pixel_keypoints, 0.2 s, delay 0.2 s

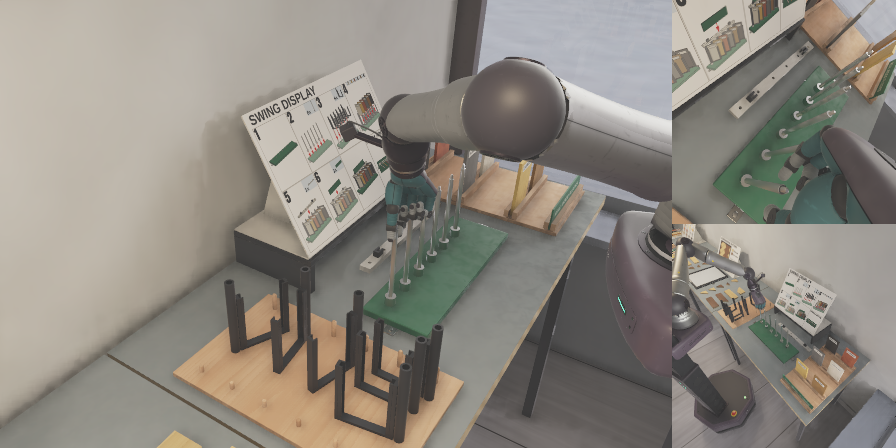R 107 14 1113, -15 96 25, 41 -17 90, 15, tips 15 25 124, 15 69 126, 6 43 74, -10 40 66, -22 39 60. Base. Camera 773, 1 -85 -53

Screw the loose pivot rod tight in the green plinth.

R548413497562511503553508497t500500500i500500500m500500500l500500499 B500500500
